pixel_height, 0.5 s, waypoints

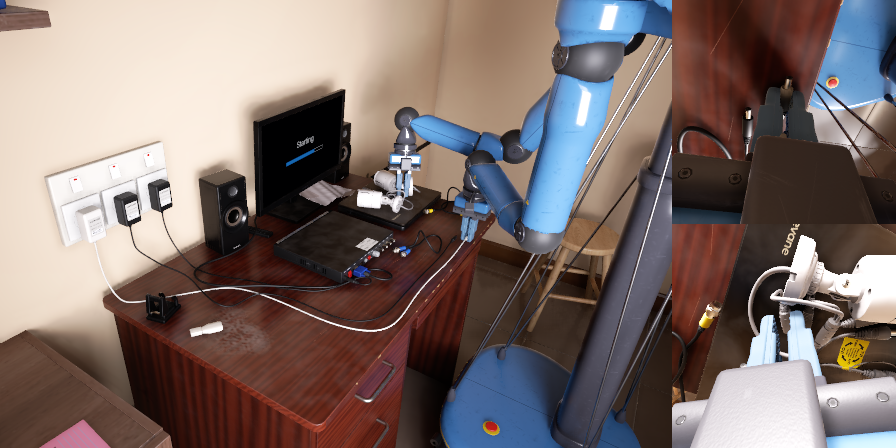R 227 637 1399, 1 98 -19, -100 0 -1, 13. L 404 696 1241, 1 100 2, 83 0 -55, 8. Base. Camera 708, 2 48 88, 100 -3 0

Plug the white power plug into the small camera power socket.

R401198050497499500511 L467235012500500500492 B500500500
